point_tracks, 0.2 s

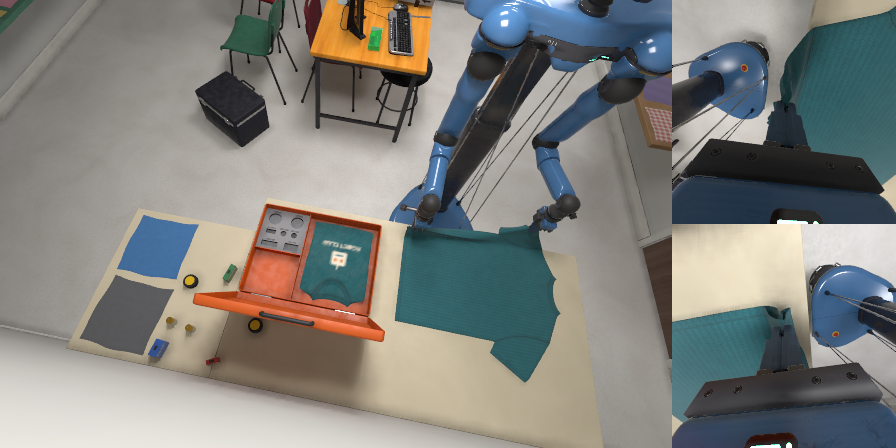R 356 17 1472, -5 43 90, 18 -89 43, 4. L 862 22 1430, -5 43 90, -18 88 -43, 3. Base. Camera 1377, 5 -43 -90
0: (421.8, 214.8, 1.364)
1: (413.7, 229.1, 1.467)
2: (414.1, 224.4, 1.478)
10: (549.3, 215.6, 1.322)
11: (531.8, 230.3, 1.425)
12: (531.4, 225.6, 1.435)
base: (0.000, 0.000, 0.000)

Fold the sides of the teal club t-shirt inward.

0: (421.9, 217.1, 1.355)
1: (413.9, 230.9, 1.459)
2: (414.2, 226.9, 1.468)
10: (551.8, 221.3, 1.299)
11: (533.9, 235.6, 1.403)
12: (533.5, 231.3, 1.411)
